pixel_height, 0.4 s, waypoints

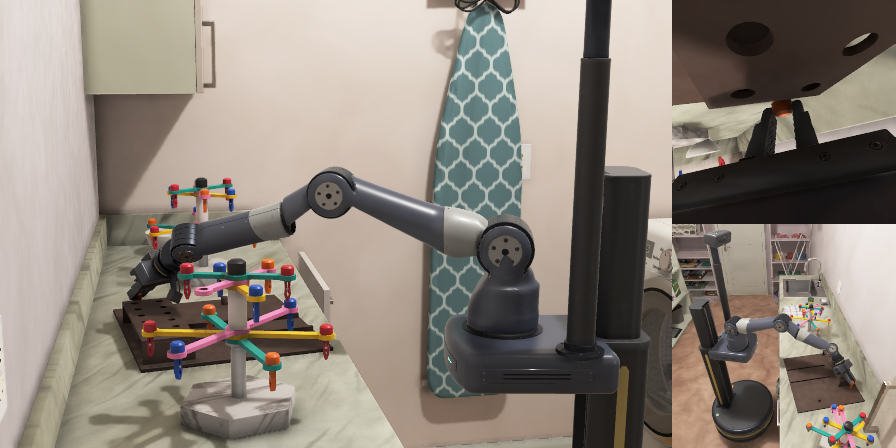R -450 560 2045, -60 63 49, -64 -1 -77, 21. Base. Camera 633, 0 19 98, 100 0 0

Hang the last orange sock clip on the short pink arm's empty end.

R126271123500494500479 B500500500
